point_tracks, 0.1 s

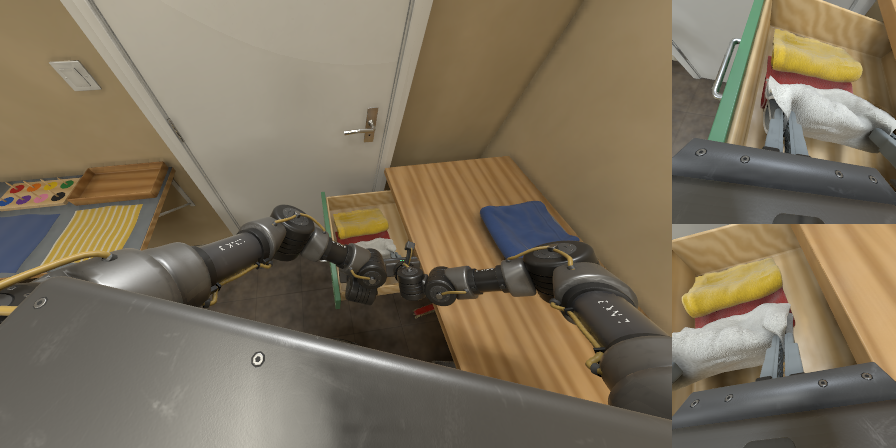R 217 119 832, 2 -23 97, 100 -8 -4, 5. L 62 134 820, -3 -23 97, 99 -10 1, 5. Base. Head 12 56. Camera 1531, 0 -56 -83
0: (402.2, 268.7, 0.715)
1: (390.2, 255.2, 0.832)
2: (396.9, 254.7, 0.831)
10: (356.0, 274.3, 0.703)
11: (355.4, 259.2, 0.820)
12: (348.7, 259.9, 0.820)
base: (0.000, 0.000, 0.000)
head: (0.209, 0.979)

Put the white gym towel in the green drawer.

0: (402.3, 271.6, 0.716)
1: (391.1, 257.8, 0.833)
2: (396.5, 257.4, 0.832)
10: (356.1, 277.6, 0.703)
11: (355.0, 262.4, 0.820)
12: (349.6, 262.9, 0.820)
base: (0.000, 0.000, -0.001)
head: (0.211, 0.976)
